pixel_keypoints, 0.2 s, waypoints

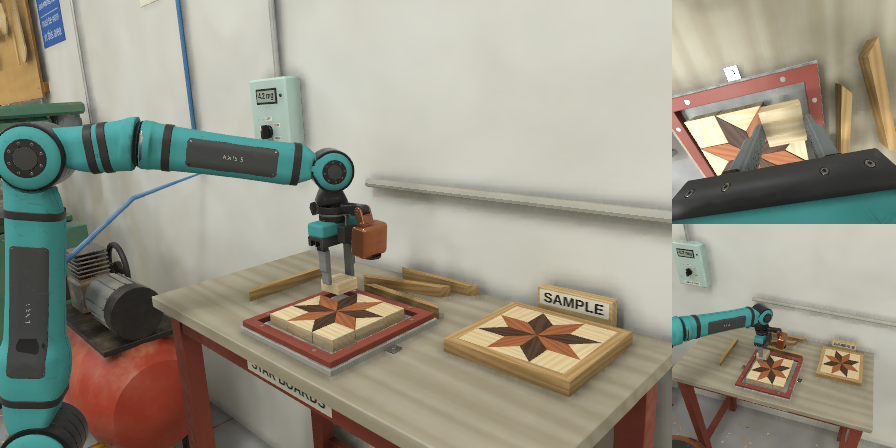R 5 107 1155, 7 97 23, 75 -20 64, 53. Camera 1291, -7 -97 -22

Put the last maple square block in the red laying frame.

R498492501490580504512568499
